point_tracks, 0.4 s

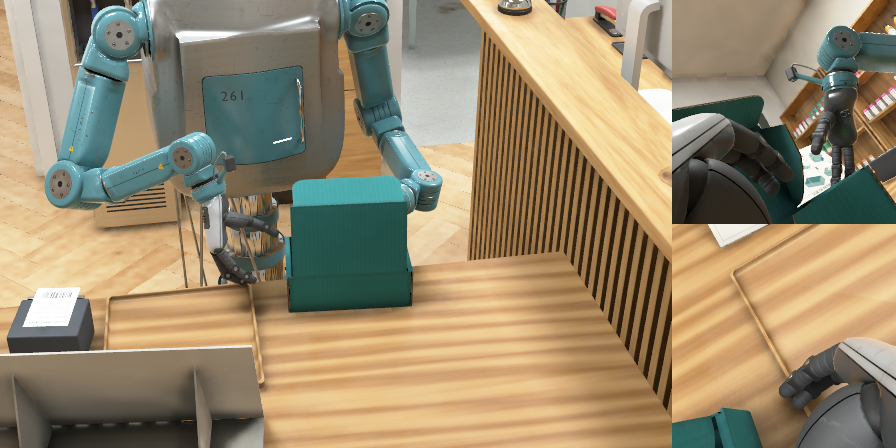R -138 57 1855, 82 47 33, -43 88 -20, 80, tips 15 -1 125, 21 94 126, 4 95 126. L 6 16 1963, -67 73 -16, 32 48 82, 58, tips 15 -10 124, 21 -83 125, 4 -83 126. Base. Camera 1913, -1 -85 -52
0: (202.6, 223.1, 1.816)
1: (271.4, 229.9, 1.865)
2: (247.1, 278.6, 1.846)
3: (0.015, -0.001, 0.125)
4: (0.021, 0.094, 0.126)
5: (0.004, 0.095, 0.126)
10: (379.3, 186.2, 1.983)
11: (344.6, 240.4, 1.995)
12: (331.8, 221.4, 1.931)
13: (0.015, -0.010, 0.124)
14: (0.021, -0.083, 0.125)
15: (0.004, -0.083, 0.126)
base: (0.000, 0.000, 0.000)

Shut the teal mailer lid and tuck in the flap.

0: (202.7, 223.2, 1.816)
1: (271.5, 230.0, 1.865)
2: (247.2, 278.6, 1.846)
3: (0.015, 0.000, 0.125)
10: (381.6, 193.4, 1.960)
11: (346.6, 248.3, 1.972)
12: (333.6, 229.3, 1.908)
14: (0.021, -0.084, 0.125)
